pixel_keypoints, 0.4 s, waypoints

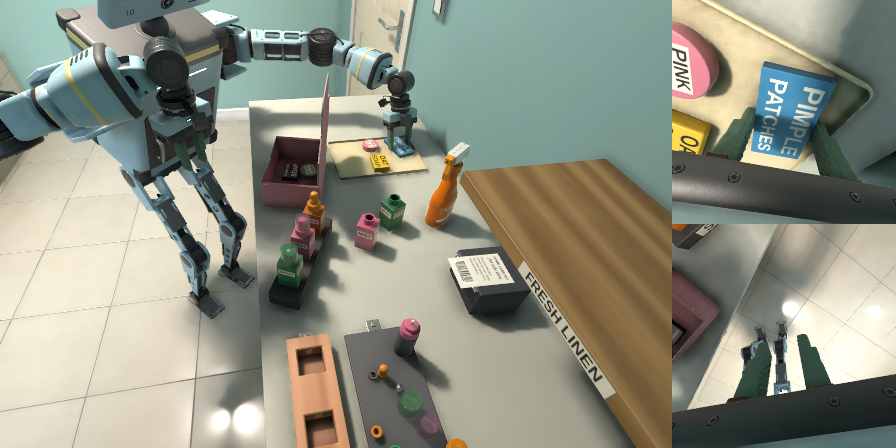R -309 -140 784, -4 69 72, -56 58 -59, 30. L 226 -285 1285, 7 84 54, 90 -28 33, 60. Base. Camera 735, 4 -70 -72

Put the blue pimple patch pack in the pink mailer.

R344328500 L555302481562352481545358483 B500500500
